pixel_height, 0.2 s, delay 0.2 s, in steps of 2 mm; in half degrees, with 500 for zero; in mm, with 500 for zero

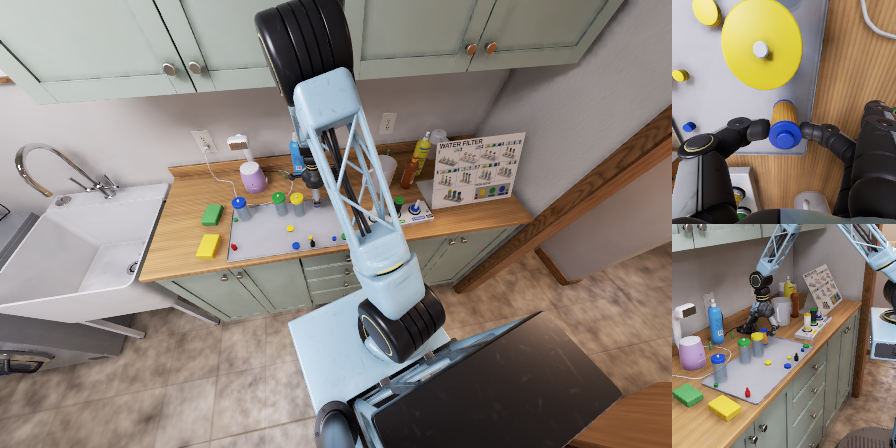R -89 754 689, 0 100 0, -15 0 99, 33, tips 0 -28 158, 30 110 169, 0 28 160, -30 109 169. Camera 1732, 0 81 58, 100 0 0

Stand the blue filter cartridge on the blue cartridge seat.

R335188519500498500485t500506497i500498502m500489496r500493504
